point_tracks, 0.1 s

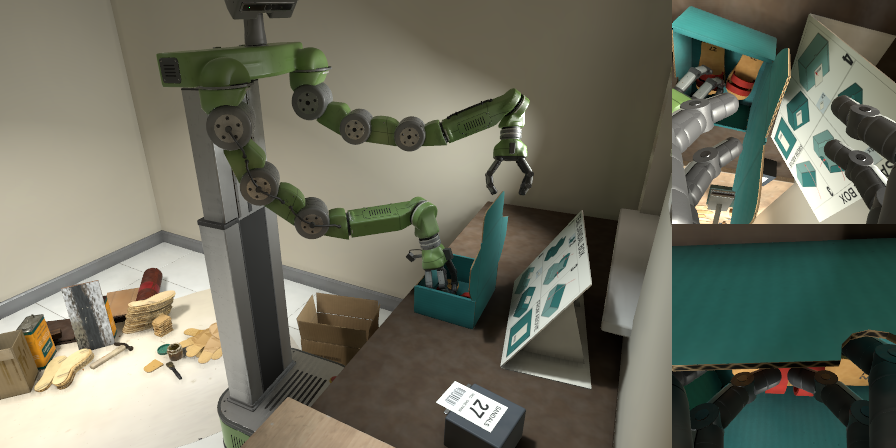R 326 200 1323, 35 92 20, 54 -37 76, 37, tips 19 -30 146, 18 23 146, -18 10 142, -18 -10 143. L 511 -100 1336, -3 100 4, 97 4 -22, 64, tips 18 40 147, 18 -40 147, -18 -40 147, -18 40 147. Base. Camera 768, -5 -91 -40
0: (433.4, 254.0, 1.299)
1: (442.2, 295.6, 1.301)
2: (449.1, 286.2, 1.345)
3: (0.019, -0.030, 0.146)
4: (0.018, 0.023, 0.146)
5: (-0.018, 0.010, 0.142)
6: (-0.018, -0.010, 0.143)
10: (508.9, 148.7, 1.332)
11: (522.1, 189.6, 1.327)
12: (492.2, 188.9, 1.345)
13: (0.018, 0.040, 0.147)
14: (0.018, -0.040, 0.147)
15: (-0.018, -0.040, 0.147)
16: (-0.018, 0.040, 0.147)
base: (0.000, 0.000, 0.000)

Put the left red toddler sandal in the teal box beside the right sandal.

0: (433.4, 254.7, 1.299)
1: (443.0, 295.1, 1.307)
2: (448.1, 288.0, 1.340)
3: (0.019, -0.028, 0.146)
4: (0.018, 0.020, 0.145)
6: (-0.018, -0.010, 0.142)
10: (509.1, 148.8, 1.332)
11: (522.4, 189.7, 1.327)
12: (492.2, 189.0, 1.345)
13: (0.018, 0.040, 0.146)
14: (0.018, -0.040, 0.146)
15: (-0.018, -0.040, 0.146)
16: (-0.018, 0.040, 0.146)
